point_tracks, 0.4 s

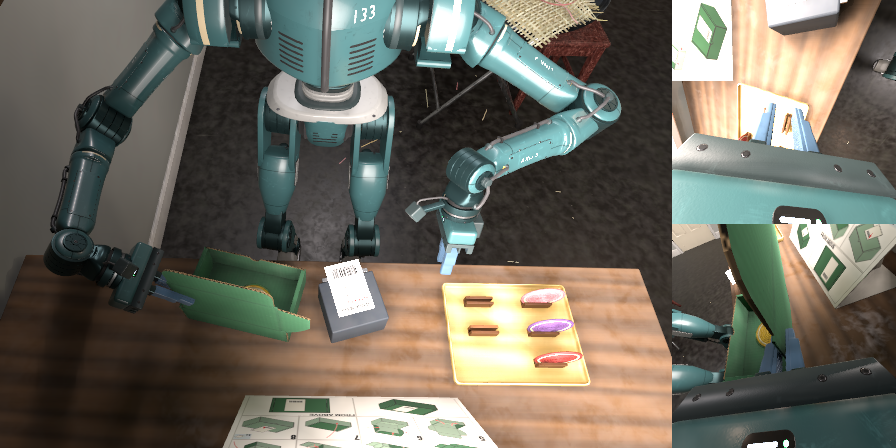R -273 133 828, 77 42 48, -15 85 -50, 7. L 212 75 870, -5 78 62, 2 -62 78, 24. Base. Camera 939, 5 -51 -86
0: (122.3, 271.4, 0.770)
1: (189.5, 288.4, 0.834)
2: (184.9, 301.9, 0.821)
10: (457.5, 212.2, 0.795)
11: (442.0, 253.7, 0.887)
12: (445.7, 269.3, 0.853)
base: (0.000, 0.000, 0.000)

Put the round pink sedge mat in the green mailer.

0: (122.2, 271.4, 0.770)
1: (188.9, 290.1, 0.832)
2: (185.5, 300.2, 0.822)
10: (513.5, 211.8, 0.803)
11: (493.0, 253.9, 0.893)
12: (500.0, 269.1, 0.858)
